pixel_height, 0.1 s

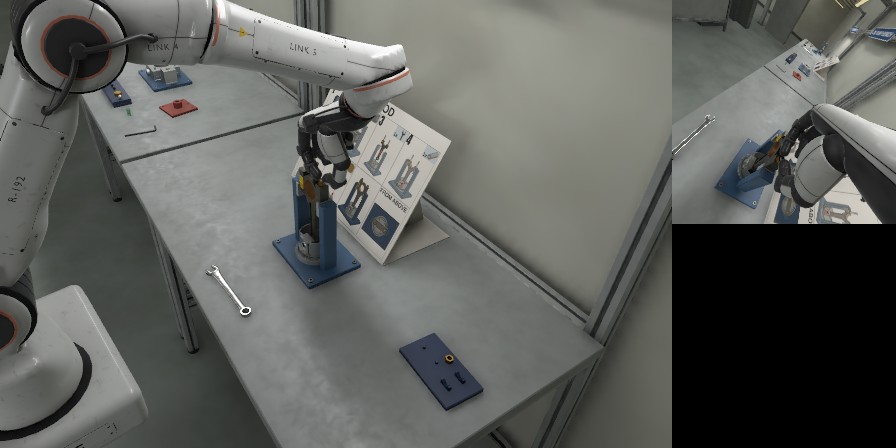R -23 563 850, 0 100 1, -53 0 85, 0, tips 21 51 155, 28 78 157, 9 63 102, -14 59 90, -31 57 82. Base. Camera 778, 0 62 79, 100 0 0

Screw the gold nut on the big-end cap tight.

R322180215t506504498i499496498m500500500r500500499l500500500
